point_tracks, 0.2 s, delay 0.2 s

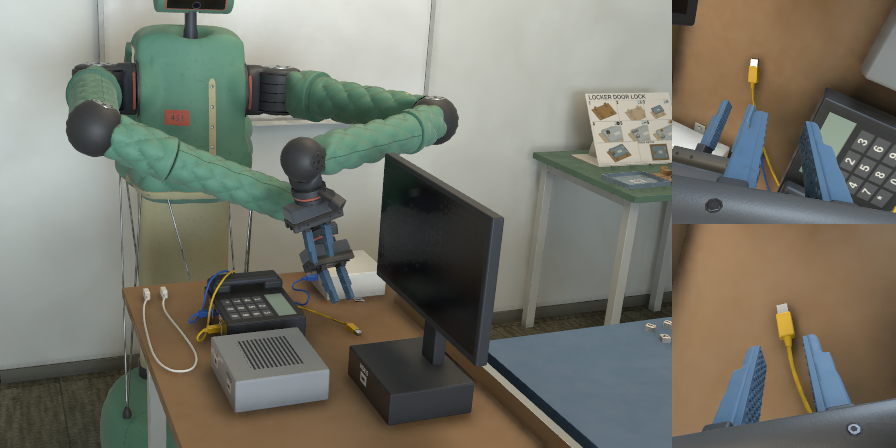R 13 158 1928, 35 90 -26, -81 15 -57, 31. L -31 60 1788, 16 89 42, -87 33 -37, 27. Base. Camera 828, 5 -95 -32
0: (322.0, 245.2, 1.959)
1: (349.9, 292.4, 1.943)
2: (331.4, 296.9, 1.914)
10: (309.9, 199.3, 1.738)
11: (310.0, 256.4, 1.779)
12: (330.0, 248.4, 1.797)
base: (0.000, 0.000, 0.000)

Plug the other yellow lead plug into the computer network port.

0: (322.8, 248.5, 1.957)
1: (350.7, 295.8, 1.941)
2: (332.2, 300.3, 1.912)
10: (309.8, 199.8, 1.738)
11: (309.9, 256.8, 1.780)
12: (330.0, 248.9, 1.797)
